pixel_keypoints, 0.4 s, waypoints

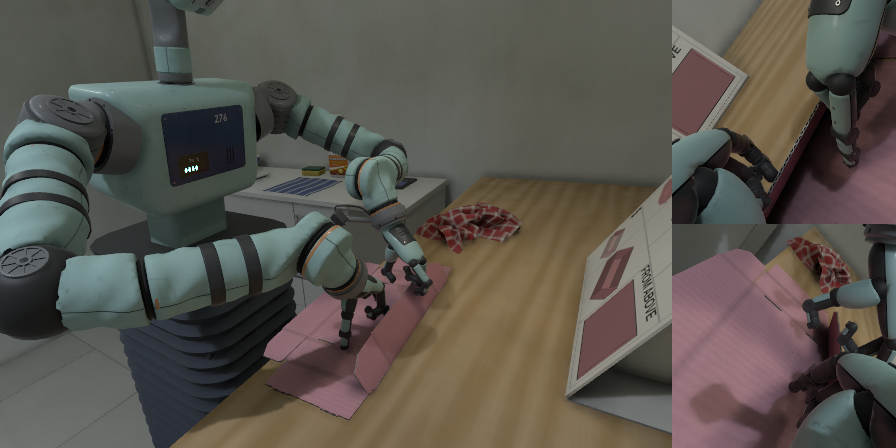R 49 163 616, 8 94 34, 69 -30 66, 63, tips 13 -12 102, 13 91 103, 5 37 62. L 120 114 678, 4 92 40, -63 -28 72, 29, tips 13 -11 91, 13 -67 90, 5 -37 63. Base. Camera 376, -8 -94 -34

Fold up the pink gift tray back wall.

R525554502517671513543640495t500507502i499496502m500500500 L557474513553568494571578496t500500500i500501500m500501500 B500500500
